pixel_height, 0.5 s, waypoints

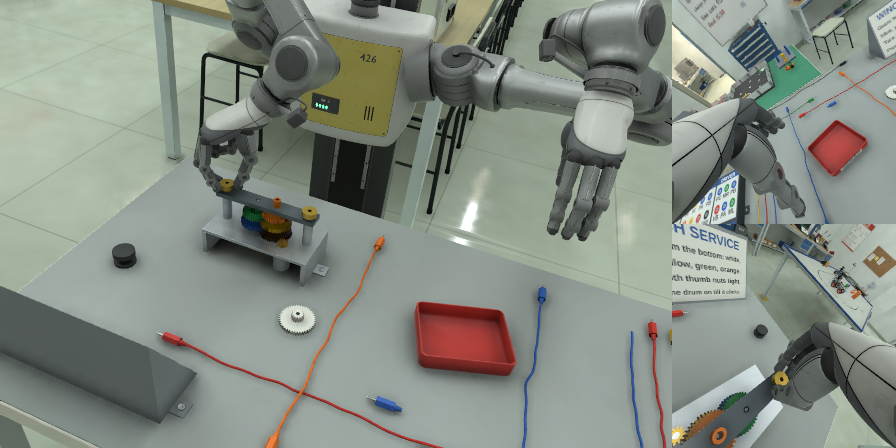R -124 523 768, 0 100 1, -100 0 -8, 16, tips 16 34 134, 26 67 135, 6 66 135, -11 44 64. L 348 402 614, 0 100 0, 27 0 96, 104, tips 9 10 133, 25 -112 135, 6 -113 135, -11 -113 131. Camera 648, 7 61 79, 99 -11 0

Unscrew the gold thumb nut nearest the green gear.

R226180125499370499485t501518494i499492497m500493497r500501497 L559200246
